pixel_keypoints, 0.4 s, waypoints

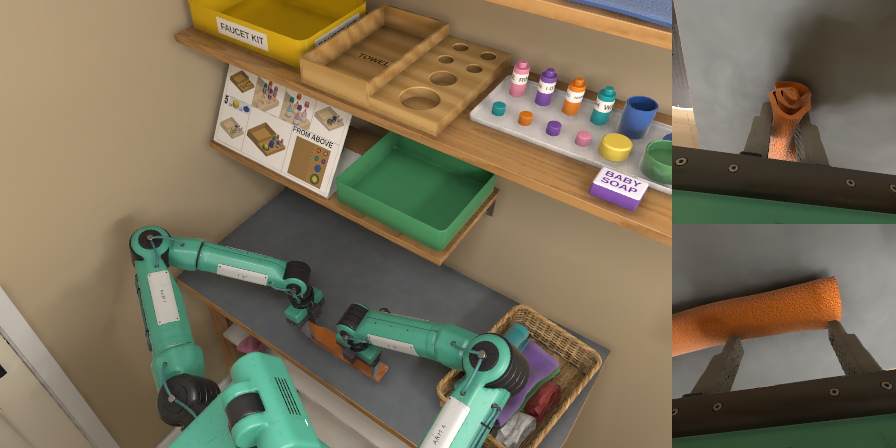R 65 362 1484, 8 62 78, 77 45 -45, 85. L -68 297 1590, 17 76 63, 60 -59 54, 22. Base. Camera 1362, -4 -70 -71

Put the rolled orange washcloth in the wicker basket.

R531673487520680492540729485 L466613500479649499471662502 B500500500
